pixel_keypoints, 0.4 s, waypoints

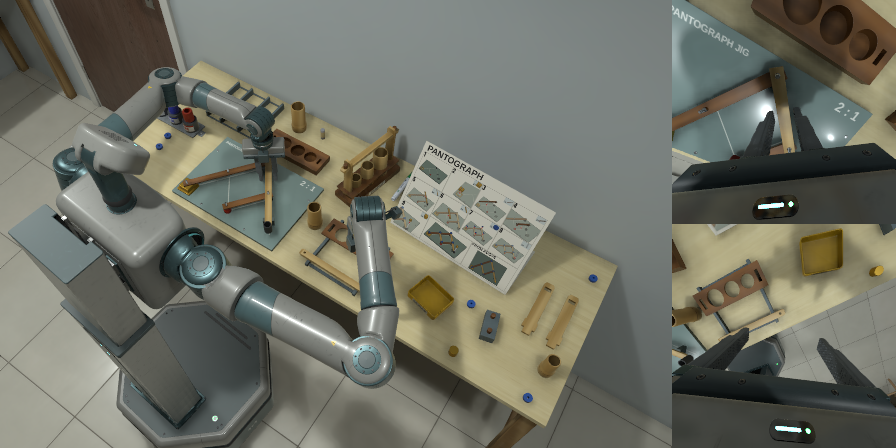R 72 114 1523, 0 55 83, 37 78 -51, 128. L -225 -159 1892, 0 55 83, 100 -5 3, 36. Base. Camera 1534, 0 -55 -83

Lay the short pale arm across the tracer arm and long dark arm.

R528527500 L420375494432410495416413494 B500500500
